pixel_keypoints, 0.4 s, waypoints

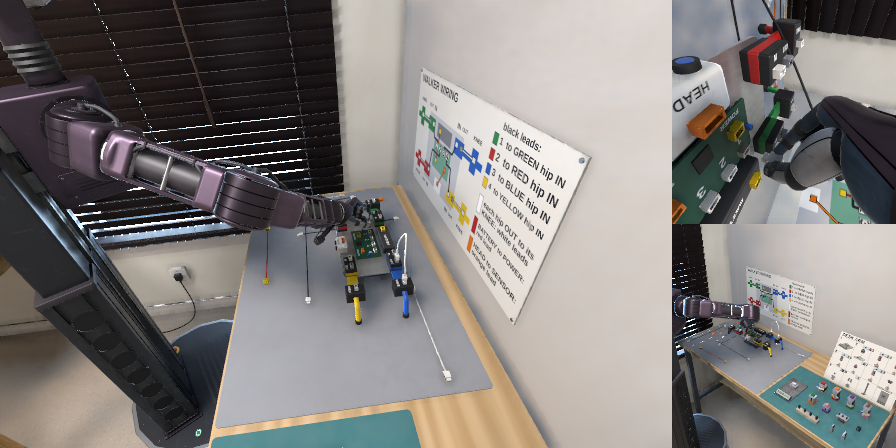R 89 -5 887, 83 39 41, -11 -60 80, 3, tips 14 28 105, 13 49 106, 6 38 53, -9 37 46, -19 35 42. Base. Camera 646, -8 -80 -60

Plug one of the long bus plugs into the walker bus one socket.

R495471504530499506528494499t501510497i501490497r500500500l501499501
